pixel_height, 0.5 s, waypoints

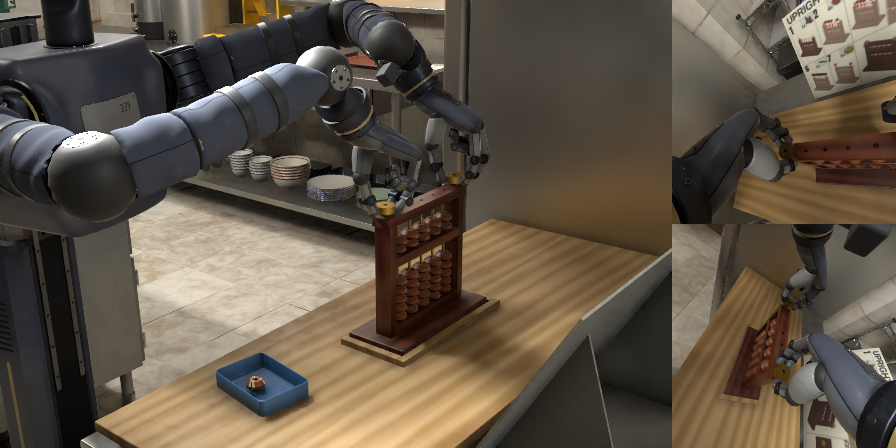R 55 384 1131, -1 100 0, 82 1 57, 21, tips 15 31 123, 24 67 125, 6 68 125, -10 40 61, -21 39 55. L 172 383 1268, 0 100 1, -96 -1 27, 20, tips 17 -27 124, 24 -62 125, 7 -62 126, -10 -40 62, -21 -39 56. Base. Camera 614, -1 34 94, 100 3 0

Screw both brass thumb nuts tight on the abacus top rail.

R382204232500604500485t501511497i499491498m500492498r500501496l500501497 L455174231499603501486t498484496i499507498m499509496r500499496l500499497 B500500500
